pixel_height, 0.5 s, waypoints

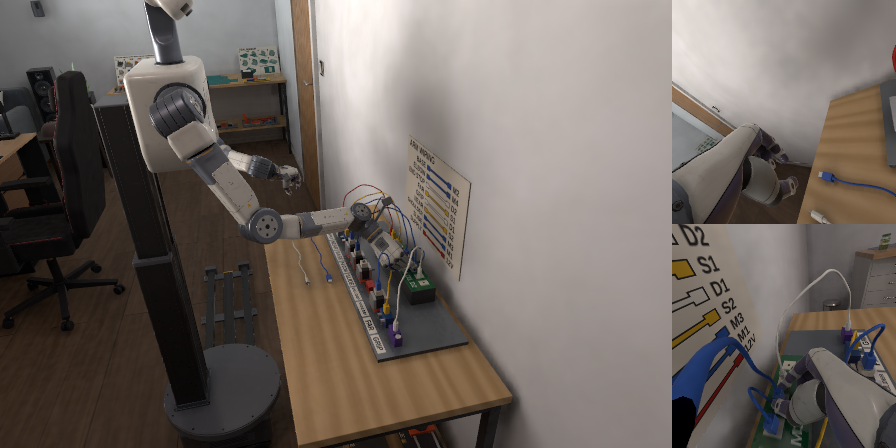R 207 763 1130, 71 69 14, 16 3 -99, 4, tips 14 33 125, 16 58 126, 7 45 62, -10 43 56, -22 42 51. L -187 698 1562, 13 94 32, -56 34 -75, 12, tips 16 -28 124, 16 -66 125, 6 -44 74, -10 -40 66, -22 -39 59. Base. Camera 850, -2 48 88, 100 4 0

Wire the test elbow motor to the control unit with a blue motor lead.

R412264084500500501496t505534485i507467483m500500500r500500500l501499501 L294189152500500500501t500500500i501500500m500500500r500500500l501500500 B500500500
